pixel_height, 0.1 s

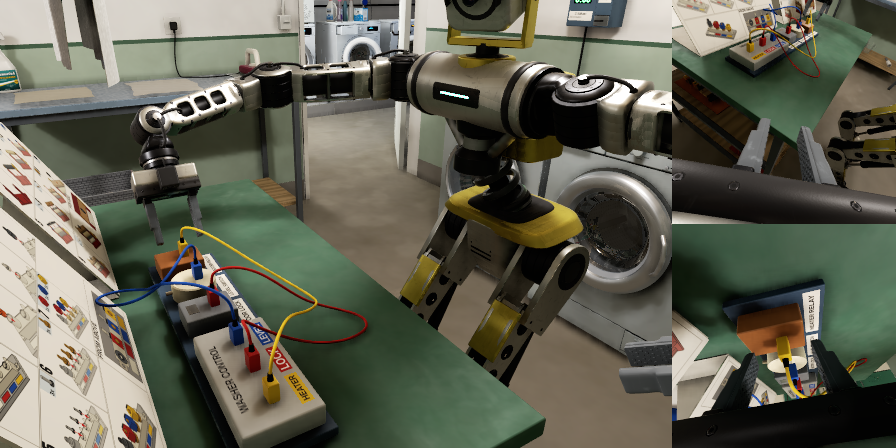R -284 382 807, 29 82 -50, 87 0 50, 60. L 270 302 354, -72 49 48, 56 0 83, 32. Base. Camera 461, 0 41 91, 100 1 0

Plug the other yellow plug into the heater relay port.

R181211113500500500500 L639366158 B500500500
